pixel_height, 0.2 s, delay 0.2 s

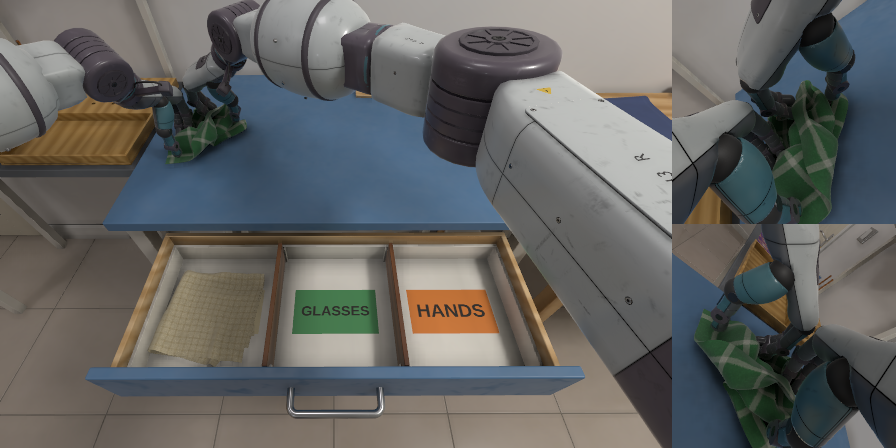R -276 434 712, 4 95 32, -95 -6 30, 46, tips 21 25 153, 30 91 154, 6 91 154. L -362 463 642, 0 100 -1, 0 -1 -100, 50, tips 21 -23 153, 30 -93 154, 5 -93 154. Base. Head 0 50. Camera 598, 0 77 64, 100 0 0

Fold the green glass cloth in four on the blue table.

R220112163500500500501t500500500i500500500m500500500 L180141131500500500499t500500500i500500500m500500500 B500500500 E500500
